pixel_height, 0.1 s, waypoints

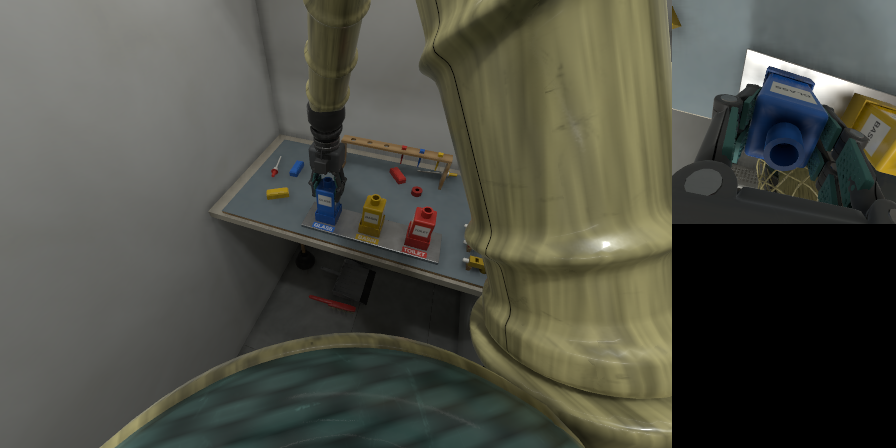R -23 508 563, 0 100 0, 94 0 -33, 55. Camera 643, 0 76 65, 100 0 0

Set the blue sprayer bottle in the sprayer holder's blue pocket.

R327192125500500500491
